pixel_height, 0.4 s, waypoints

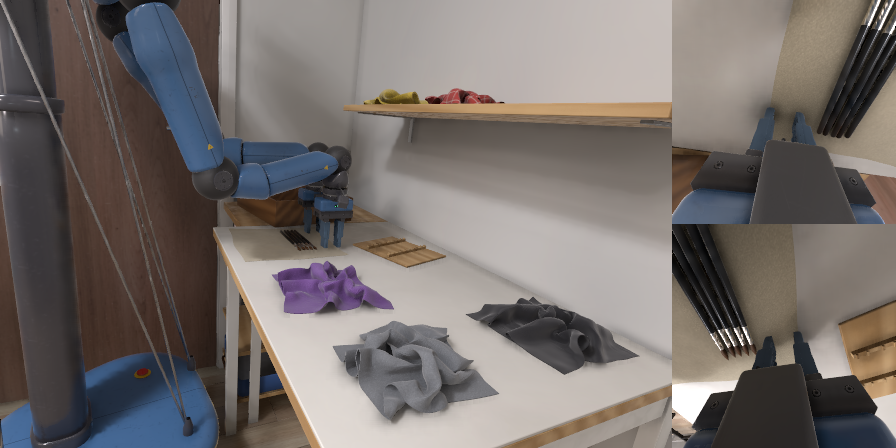R 13 318 1019, 0 100 0, 91 0 42, 28. L -43 322 1159, 0 100 0, -91 0 -42, 28. Base. Camera 336, 2 25 97, 100 -8 0

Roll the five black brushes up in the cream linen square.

R330242015500500500500 L312229009
